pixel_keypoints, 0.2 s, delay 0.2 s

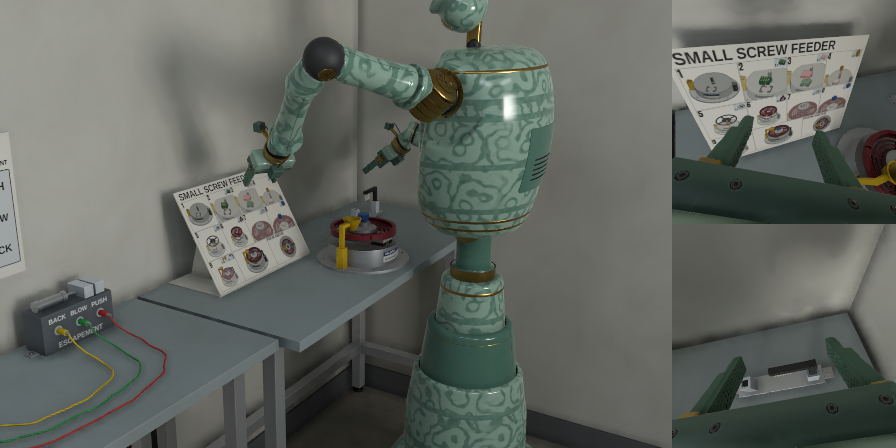R 134 -201 2722, -65 50 58, 53 -25 81, 95. L -202 -119 2052, -38 47 80, 86 -14 49, 70. Base. Camera 784, 0 -96 -29

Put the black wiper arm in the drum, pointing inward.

R560391501528424501544413501 L438396500 B500500500
